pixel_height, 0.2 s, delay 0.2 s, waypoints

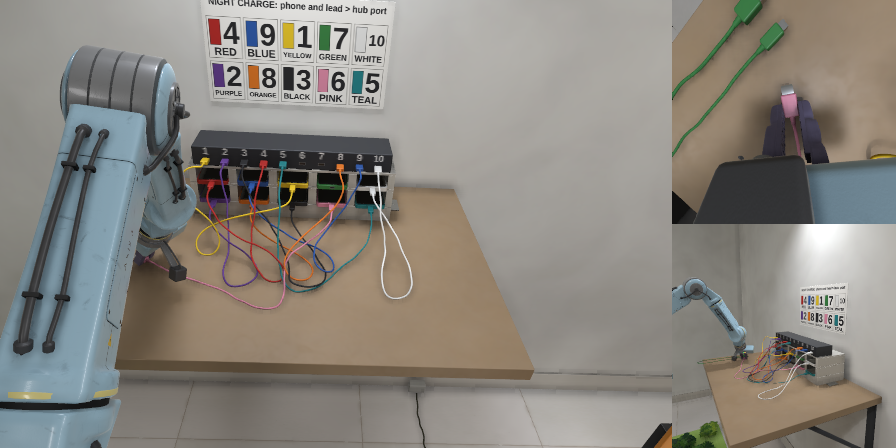R -354 587 713, -45 86 24, 47 0 88, 15. Camera 609, 3 56 83, 100 -5 0

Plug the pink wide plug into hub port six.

R157235092500515500485
